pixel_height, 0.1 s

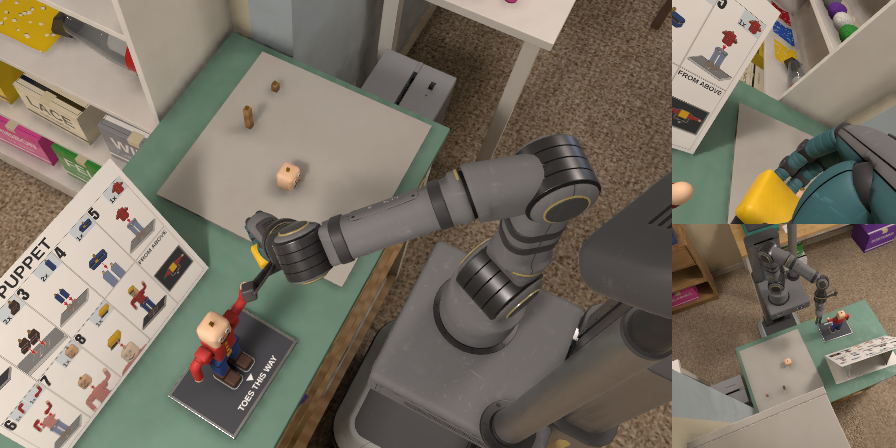R -77 948 428, 0 100 0, -49 0 87, 33, tips 13 16 104, 18 61 105, 3 61 105. Base. Camera 1198, 3 89 45, 100 -3 0

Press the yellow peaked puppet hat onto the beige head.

R231280288500461500485t501516497i499491498m500494498 B500500500
